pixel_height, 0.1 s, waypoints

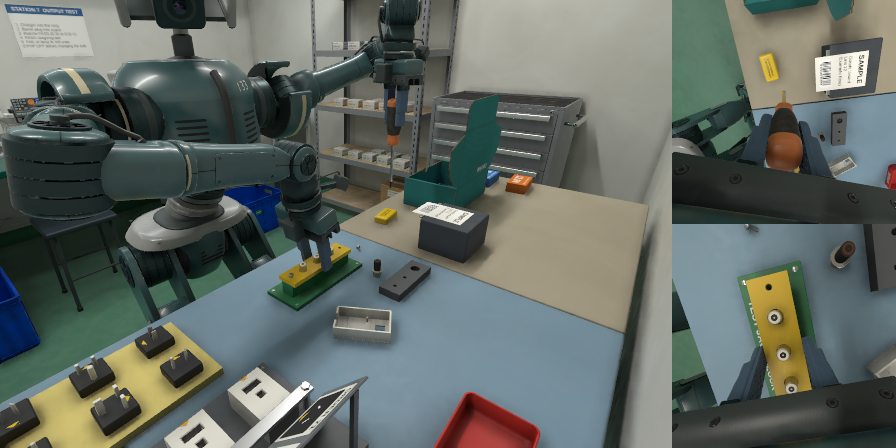R -42 364 601, 14 98 17, 76 1 -65, 41. L 128 143 827, -1 100 -1, 49 0 -87, 29. Base. Camera 413, 0 43 90, 100 1 0

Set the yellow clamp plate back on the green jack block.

R315258048499500499515 L393118270500500500471 B499500500
